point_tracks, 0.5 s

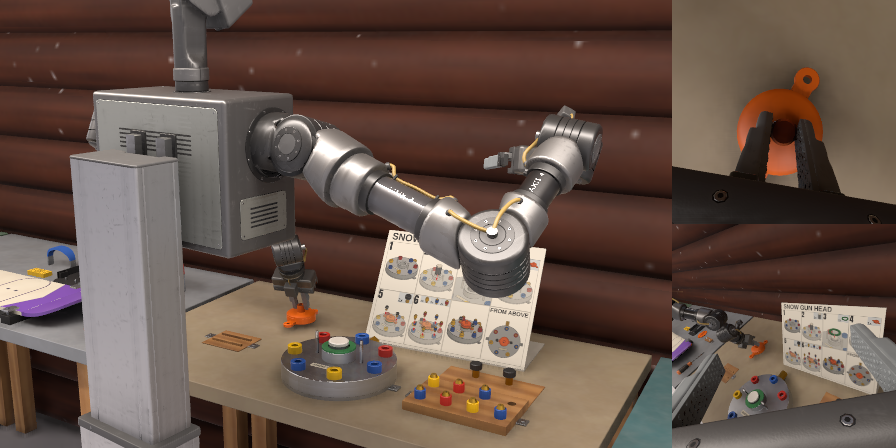R 345 -108 1524, -23 1 97, 97 9 22, 110. L -96 219 2215, 14 73 67, 96 7 -27, 21. Base. Camera 788, -1 -97 -23
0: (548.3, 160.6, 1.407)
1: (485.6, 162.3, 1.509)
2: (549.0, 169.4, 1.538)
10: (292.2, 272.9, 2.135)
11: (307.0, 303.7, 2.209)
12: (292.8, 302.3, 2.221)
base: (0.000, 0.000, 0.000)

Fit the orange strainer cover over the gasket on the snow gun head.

0: (548.1, 160.4, 1.406)
1: (485.4, 162.1, 1.508)
2: (548.8, 169.3, 1.538)
10: (291.4, 253.7, 2.053)
11: (312.5, 288.2, 2.111)
12: (303.3, 285.7, 2.132)
